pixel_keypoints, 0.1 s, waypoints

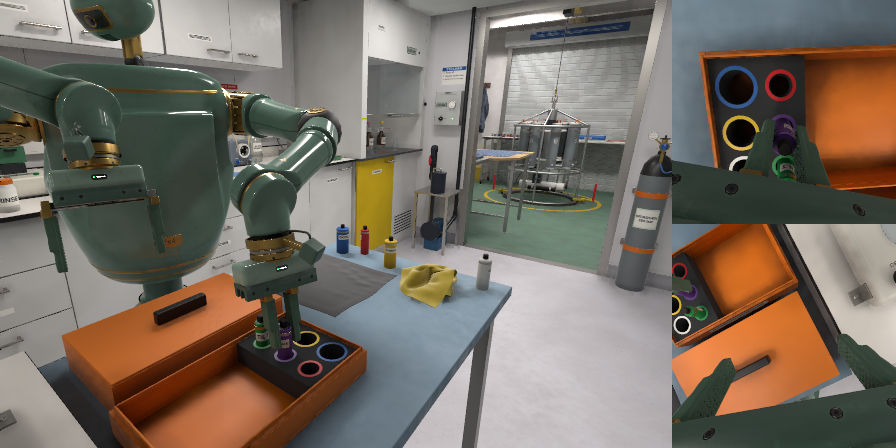R -315 43 529, 20 98 1, -80 17 -57, 110. L -76 166 552, 13 98 12, -81 17 -56, 21. Base. Camera 391, 0 -96 -29

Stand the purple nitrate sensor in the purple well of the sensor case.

R262420500327529500223559500 L436554503437678505458666500 B500500500
